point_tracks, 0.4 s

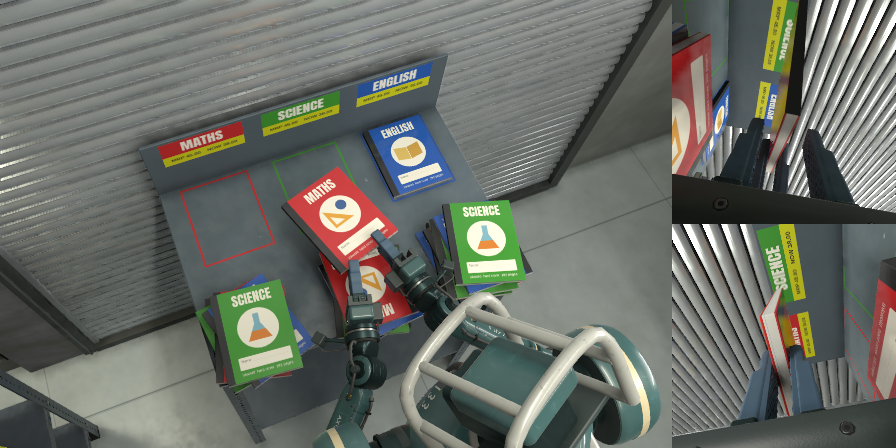R 86 30 1389, -60 -72 35, -2 45 89, 12. L 35 94 1357, -11 -89 43, 3 -44 -90, 36. Base. Camera 2302, 2 -45 -90
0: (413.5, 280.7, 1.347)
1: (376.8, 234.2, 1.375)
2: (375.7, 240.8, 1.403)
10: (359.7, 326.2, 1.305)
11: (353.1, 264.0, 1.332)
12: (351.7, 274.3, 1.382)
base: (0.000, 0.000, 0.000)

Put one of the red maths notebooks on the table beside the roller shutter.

0: (413.6, 281.1, 1.347)
1: (376.7, 235.6, 1.379)
2: (375.9, 239.7, 1.397)
10: (357.8, 312.7, 1.317)
11: (350.8, 254.8, 1.360)
12: (350.4, 258.7, 1.378)
